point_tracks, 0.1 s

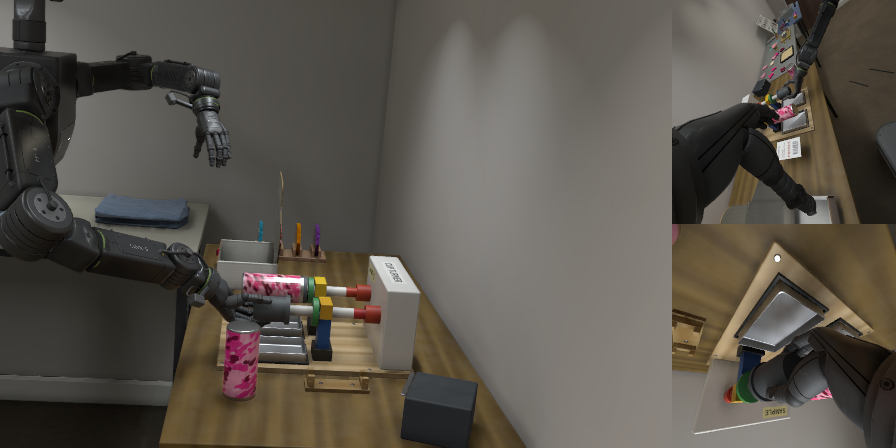R -138 169 1596, 99 6 12, -13 73 67, 41, tips 12 14 104, 18 66 105, 4 68 105, -10 62 102, -23 62 92. L -309 -150 1917, -12 97 20, -49 -24 84, 81, tips 12 21 98, 18 -99 98, 3 -100 100, -11 -100 96, -23 -96 80. Base. Camera 624, 9 -97 -22
0: (202.7, 306.3, 1.581)
1: (265.6, 298.9, 1.575)
2: (263.5, 319.4, 1.616)
3: (0.012, 0.014, 0.104)
4: (0.018, 0.066, 0.105)
5: (0.004, 0.068, 0.105)
6: (-0.010, 0.062, 0.102)
7: (-0.023, 0.062, 0.092)
10: (208.5, 108.6, 1.893)
11: (196.3, 155.9, 1.959)
12: (211.6, 163.3, 1.875)
13: (0.012, 0.021, 0.098)
14: (0.018, -0.099, 0.098)
15: (0.003, -0.100, 0.100)
16: (-0.011, -0.100, 0.096)
17: (-0.023, -0.096, 0.080)
base: (0.000, 0.000, 0.000)

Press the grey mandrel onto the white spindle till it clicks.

0: (203.4, 306.5, 1.582)
1: (266.0, 301.6, 1.581)
2: (264.4, 317.2, 1.612)
3: (0.015, 0.054, 0.088)
4: (0.017, 0.042, 0.099)
5: (0.004, 0.052, 0.101)
6: (-0.009, 0.055, 0.101)
10: (208.6, 108.6, 1.893)
11: (196.4, 155.9, 1.959)
12: (211.7, 163.3, 1.875)
17: (-0.024, -0.097, 0.079)
